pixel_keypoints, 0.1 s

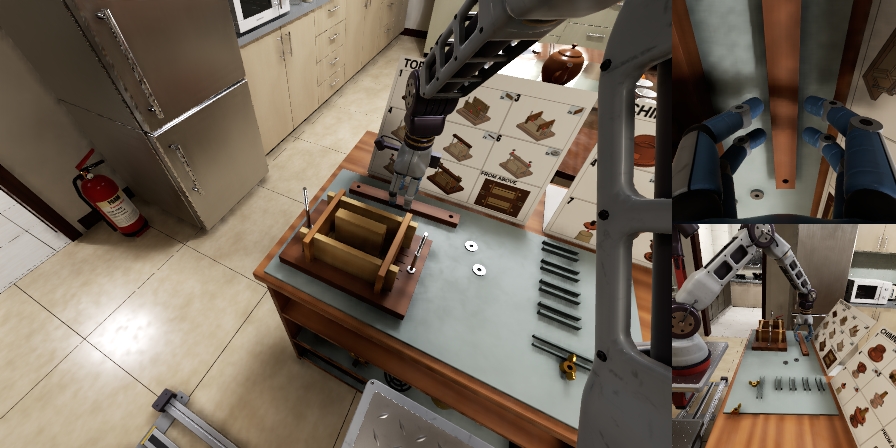R 167 -72 683, 0 63 78, 43 -70 57, 39, tips 19 -27 146, 18 28 147, -18 28 147, -18 -28 147. Base. Camera 534, 0 -63 -78

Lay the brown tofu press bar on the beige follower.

R576406523563474524569453517t500500500i500498500m500499500r500500500
